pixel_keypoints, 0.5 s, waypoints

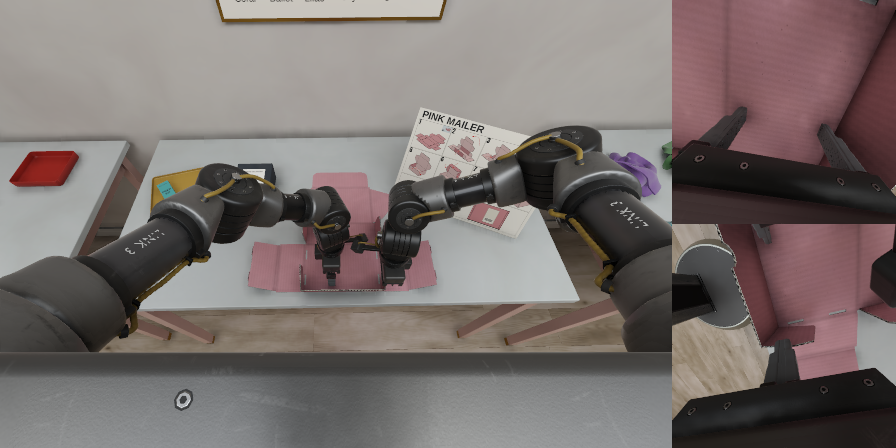R 132 137 777, 0 52 86, -1 -86 52, 0. L -12 125 877, 0 52 86, 1 86 -52, 99. Base. Head 0 59. Camera 830, 0 -52 -86

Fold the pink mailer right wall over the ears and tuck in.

R555511511548547511547534515 L494537508495593505495534510 B500500500
